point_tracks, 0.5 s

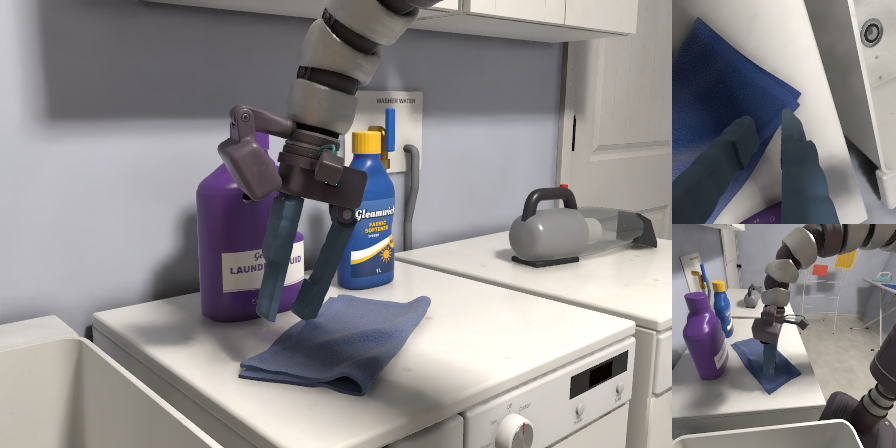R -75 100 764, -24 97 7, -87 -18 -47, 29. Camera 1156, -1 -98 -18
0: (295.6, 208.7, 0.756)
1: (290.6, 310.0, 0.776)
2: (252.3, 305.0, 0.752)

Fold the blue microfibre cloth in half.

0: (329.2, 141.6, 0.754)
1: (344.0, 243.7, 0.784)
2: (292.8, 242.4, 0.753)
